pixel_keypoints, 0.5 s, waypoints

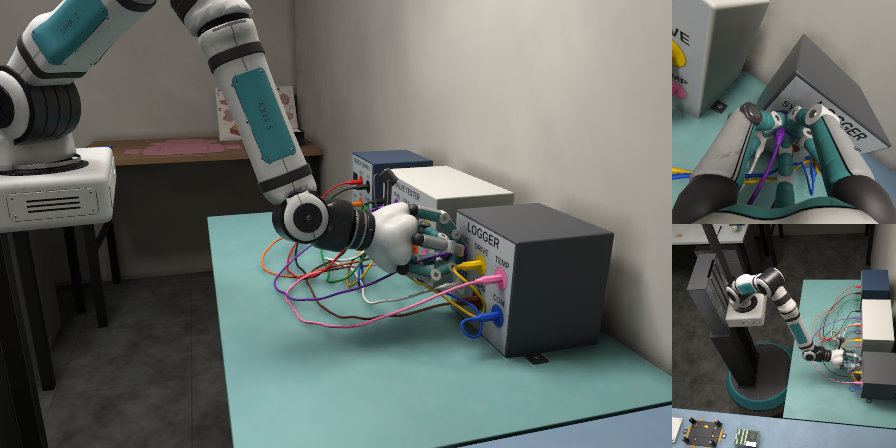R 184 40 826, 93 20 31, 16 56 -82, 5, tips 0 -8 141, 7 -1 140, 4 8 142, -6 12 143, -10 -7 143. Base. Camera 393, -1 -96 -29

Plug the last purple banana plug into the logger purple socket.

R548516500613529502619546498t500499500i501500500m500501500r500501500l500500499 B499500500
